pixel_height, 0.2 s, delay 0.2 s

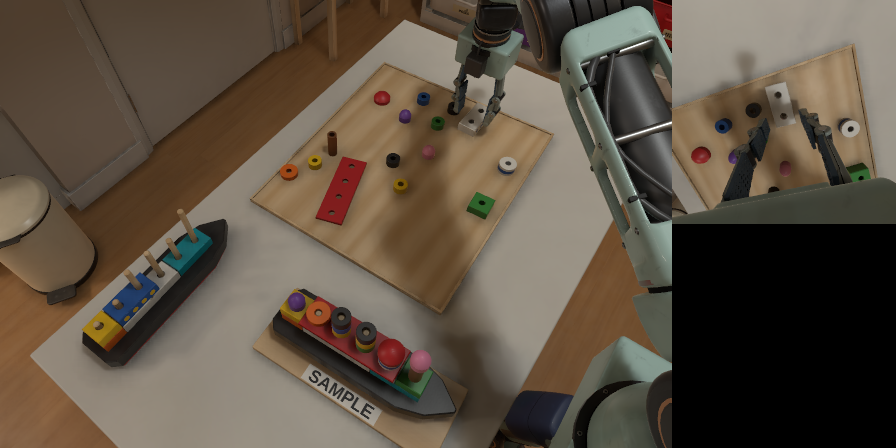R 264 700 741, 7 100 7, 78 -1 -63, 54. Base. Camera 767, -2 83 55, 100 2 0

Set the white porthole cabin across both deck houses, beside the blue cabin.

R470118040
